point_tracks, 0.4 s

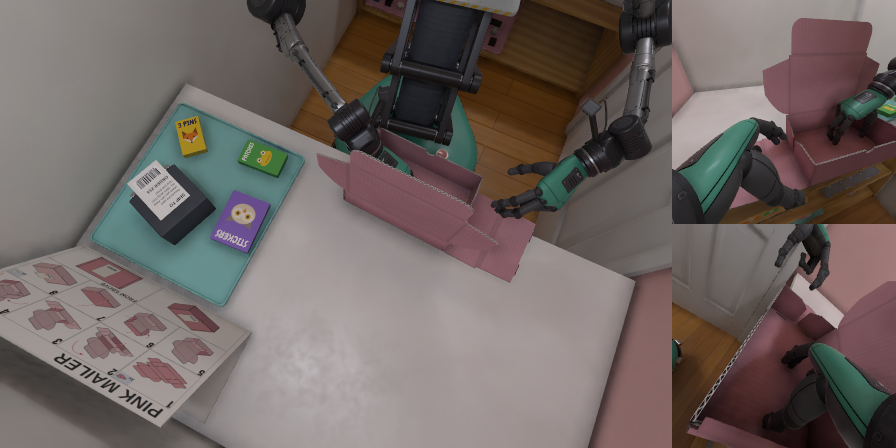R 120 -88 943, 0 30 95, 84 52 -17, 80, tips 15 -1 125, 24 95 126, 6 95 125, -10 40 66, -21 39 60. L 347 -71 859, -61 5 79, 47 -79 41, 80, tips 15 1 124, 24 -94 125, 6 -94 125, -10 -40 66, -21 -39 59. Base. Camera 1696, -1 -29 -96
0: (396.1, 159.7, 0.828)
1: (369.6, 172.4, 0.951)
2: (408.2, 195.1, 0.935)
3: (0.015, -0.001, 0.125)
4: (0.024, 0.095, 0.126)
5: (0.006, 0.095, 0.125)
6: (-0.010, 0.040, 0.066)
7: (-0.021, 0.039, 0.060)
10: (567.7, 180.2, 0.763)
11: (513.3, 169.7, 0.879)
12: (498.4, 206.8, 0.838)
13: (0.015, 0.001, 0.124)
14: (0.024, -0.094, 0.125)
15: (0.006, -0.094, 0.125)
16: (-0.010, -0.040, 0.066)
17: (-0.021, -0.039, 0.059)
base: (0.000, 0.000, 0.000)

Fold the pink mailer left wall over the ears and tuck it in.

0: (396.0, 164.6, 0.842)
1: (367.3, 173.4, 0.964)
2: (406.9, 198.0, 0.951)
3: (0.016, -0.001, 0.125)
4: (0.023, 0.095, 0.126)
5: (0.004, 0.104, 0.127)
6: (-0.010, 0.039, 0.066)
10: (593.4, 182.2, 0.837)
11: (529.3, 166.5, 0.923)
12: (526.9, 208.4, 0.892)
14: (0.023, -0.094, 0.126)
16: (-0.011, -0.040, 0.066)
17: (-0.022, -0.039, 0.059)
